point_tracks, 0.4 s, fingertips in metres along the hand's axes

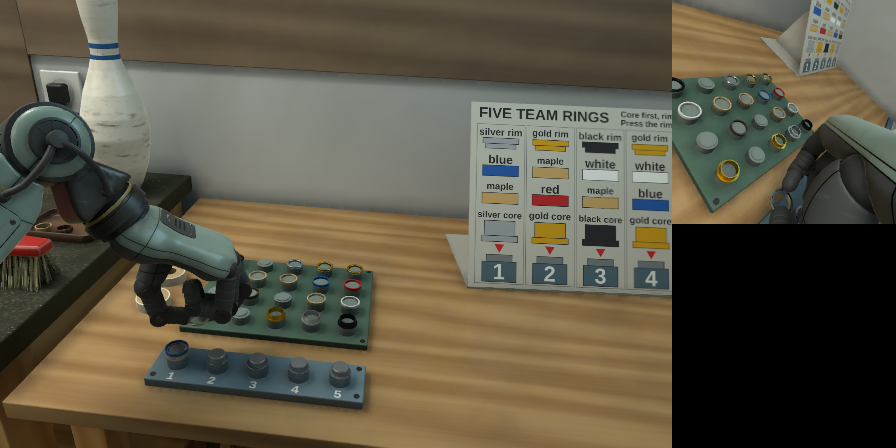R -164 120 592, -4 91 42, 96 -8 28, 9, tips 23 35 129, 24 74 131, 8 53 82, -13 50 73. Camera 414, 4 -90 -42
0: (191.9, 233.0, 0.541)
1: (187.3, 323.8, 0.588)
2: (212.0, 320.5, 0.596)
3 thumb: (0.023, 0.035, 0.129)
4 index: (0.024, 0.074, 0.131)
5 middle: (0.008, 0.053, 0.082)
6 ring: (-0.013, 0.050, 0.073)

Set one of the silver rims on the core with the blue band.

0: (180.2, 238.7, 0.526)
1: (180.4, 331.8, 0.572)
2: (197.5, 327.1, 0.581)
3 thumb: (0.022, 0.038, 0.128)
4 index: (0.025, 0.070, 0.129)
5 middle: (0.008, 0.053, 0.080)
6 ring: (-0.013, 0.050, 0.071)
